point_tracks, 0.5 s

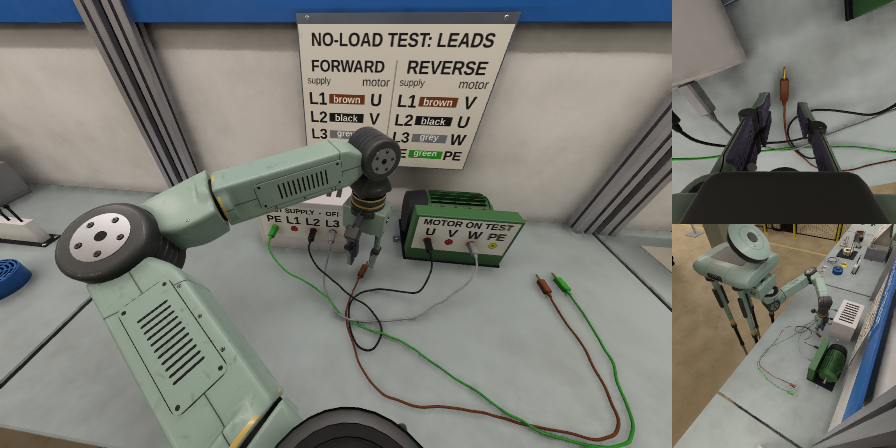R 61 73 549, 0 77 64, 90 28 -35, 34. Base. Head 7 40. Camera 477, 0 -77 -64
0: (365.8, 213.3, 0.473)
1: (350.7, 251.4, 0.558)
2: (373.0, 259.2, 0.540)
base: (0.000, 0.000, 0.000)
head: (0.121, 0.693)

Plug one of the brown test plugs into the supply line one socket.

0: (364.8, 228.0, 0.498)
1: (351.7, 262.7, 0.583)
2: (370.6, 269.6, 0.566)
